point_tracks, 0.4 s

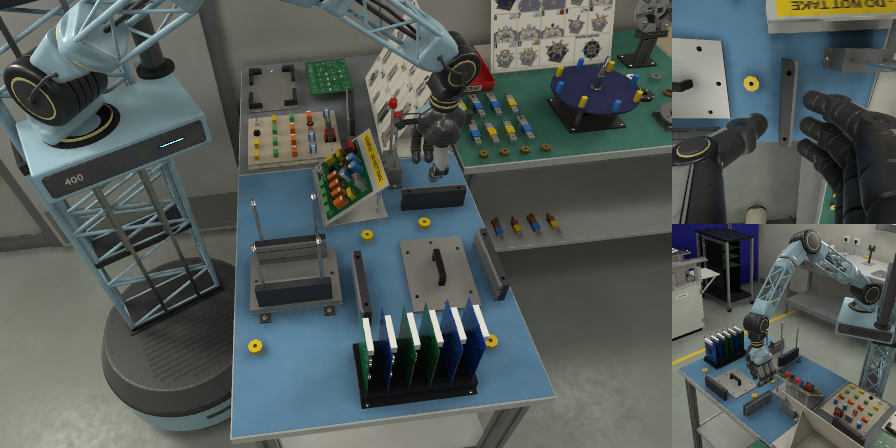R 223 -140 1141, 2 60 80, -8 -80 60, 34, tips 0 -30 176, 30 28 179, 0 27 178, -30 27 178. Base. Camera 928, -4 -66 -75
0: (438.6, 123.7, 1.045)
1: (432.9, 171.5, 1.125)
2: (428.5, 154.6, 1.157)
3: (0.000, -0.030, 0.176)
4: (0.030, 0.028, 0.179)
5: (0.000, 0.027, 0.178)
6: (-0.030, 0.027, 0.178)
base: (0.000, 0.000, 0.000)

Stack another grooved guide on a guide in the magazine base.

0: (445.4, 124.9, 1.064)
1: (440.2, 171.9, 1.144)
2: (435.5, 155.1, 1.176)
4: (0.030, 0.028, 0.178)
5: (0.000, 0.028, 0.178)
